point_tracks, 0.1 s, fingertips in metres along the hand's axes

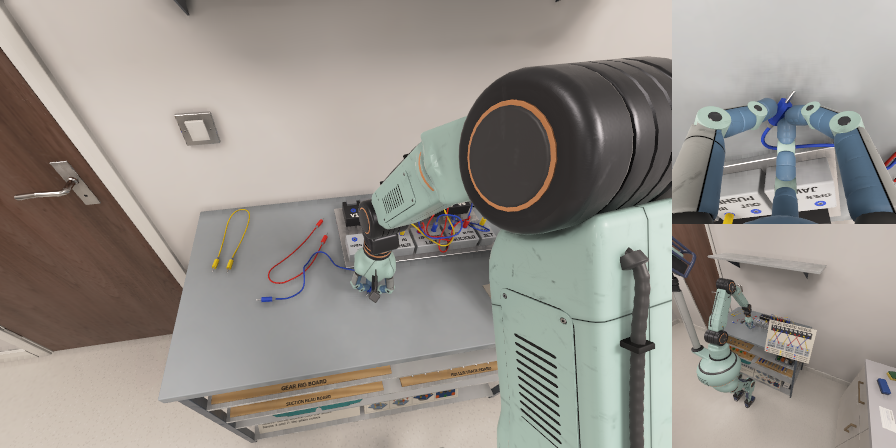R 85 155 718, -1 67 74, -80 -44 40, 6, tips 0 -16 146, 6 7 143, -6 6 143. Base. Camera 1523, 0 -68 -74
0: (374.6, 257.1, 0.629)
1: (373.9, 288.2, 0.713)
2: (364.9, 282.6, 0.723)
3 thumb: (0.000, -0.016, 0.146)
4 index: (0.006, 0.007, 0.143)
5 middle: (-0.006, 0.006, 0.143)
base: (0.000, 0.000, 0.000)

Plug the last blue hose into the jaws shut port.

0: (378.2, 242.4, 0.587)
1: (375.4, 276.0, 0.673)
2: (368.7, 270.9, 0.682)
3 thumb: (0.000, -0.001, 0.139)
4 index: (-0.005, -0.003, 0.135)
5 middle: (0.006, -0.003, 0.135)
